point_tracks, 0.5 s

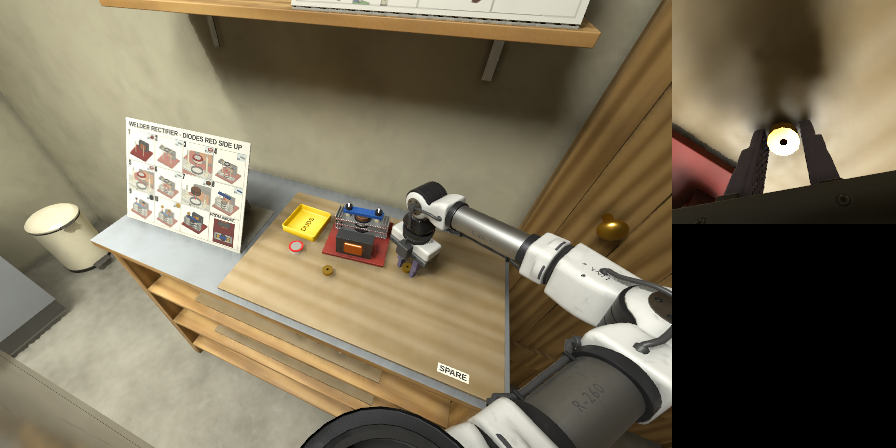R 185 112 737, 0 72 70, 60 56 -57, 31. Base. Head 23 44. Camera 1456, 0 -72 -70
0: (415.6, 234.5, 0.654)
1: (399.2, 260.2, 0.752)
2: (413.8, 272.9, 0.723)
base: (0.000, 0.000, 0.000)
head: (0.394, 0.773)

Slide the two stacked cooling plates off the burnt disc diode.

0: (416.9, 226.2, 0.638)
1: (395.3, 249.2, 0.747)
2: (420.2, 271.0, 0.697)
head: (0.395, 0.772)
